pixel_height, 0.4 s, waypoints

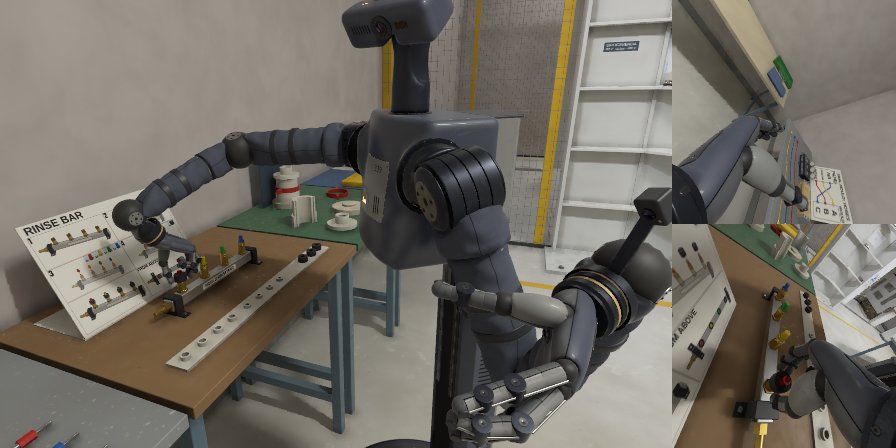R -423 483 1013, -2 100 0, 68 1 74, 34, tips 14 22 125, 24 72 126, 6 71 125, -10 40 65, -22 40 58. L 92 213 303, -100 -5 5, 7 -33 94, 96, tips 15 12 123, 21 -106 124, 4 -106 125, -13 -107 122, -28 -104 102. Base. Camera 575, -1 33 94, 100 3 0

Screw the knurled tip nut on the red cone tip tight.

R179274091501403499500t500500500i500499500m500500500r500500500l501499502 L454342362 B500500500
